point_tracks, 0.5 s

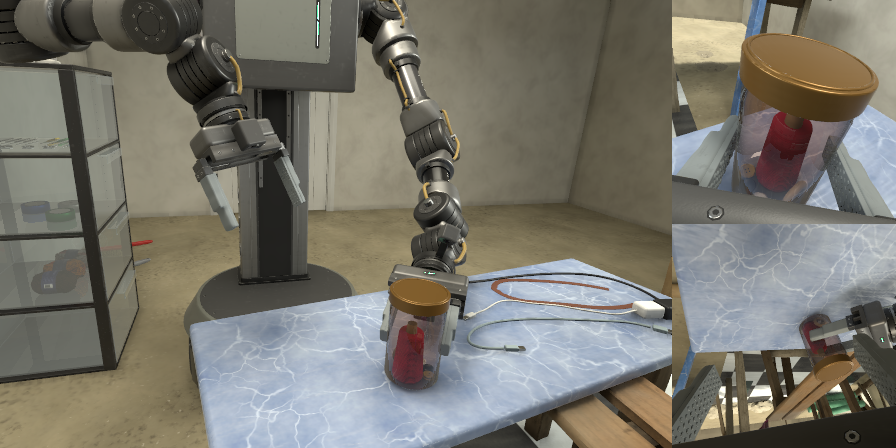R -98 -22 562, 41 91 -1, 66 -29 69, 110. L 103 147 530, -35 50 -80, -94 -14 32, 68. Camera 352, 4 -95 -30
0: (228.8, 128.6, 0.564)
1: (224.9, 220.6, 0.518)
2: (298.0, 195.7, 0.607)
10: (429.2, 279.8, 0.626)
11: (381.5, 328.0, 0.544)
12: (448.5, 343.5, 0.516)

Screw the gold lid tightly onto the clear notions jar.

0: (229.4, 128.7, 0.564)
1: (225.4, 220.8, 0.518)
2: (298.5, 195.9, 0.608)
10: (429.0, 280.0, 0.626)
11: (369.9, 325.7, 0.550)
12: (461.4, 346.7, 0.511)
